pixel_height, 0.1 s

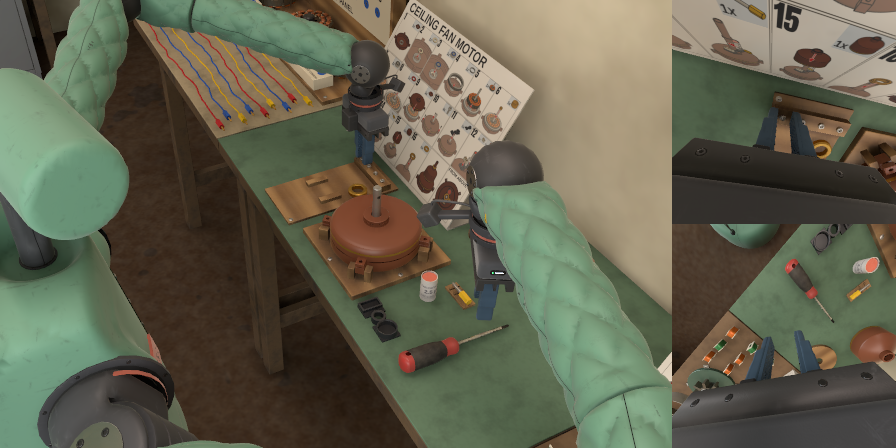R 196 764 738, 0 100 0, 6 0 100, 30. L 53 930 1314, 0 100 0, 45 1 -89, 18. Camera 963, 0 65 76, 100 1 0

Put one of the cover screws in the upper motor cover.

R483300199500500500500 L363153033500500500489
